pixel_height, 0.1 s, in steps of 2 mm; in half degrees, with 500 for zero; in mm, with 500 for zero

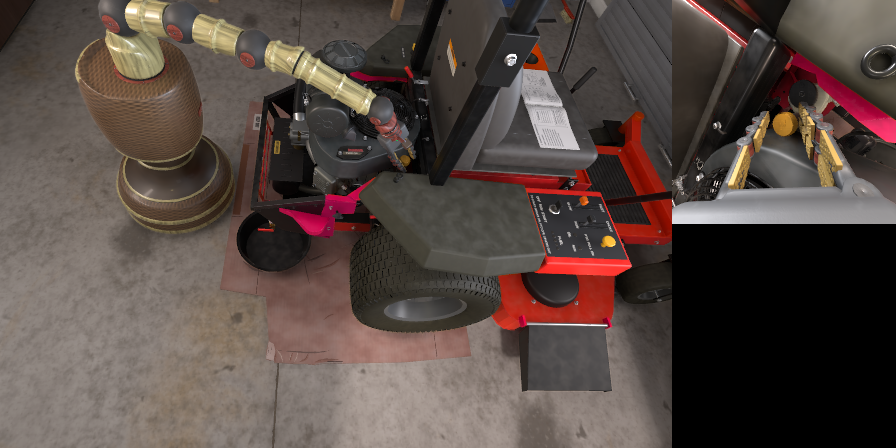R 370 1066 914, 52 85 5, -66 45 -60, 49. Camera 1727, 9 86 51, 99 -11 0

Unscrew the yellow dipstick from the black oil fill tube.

R404160330513521501479
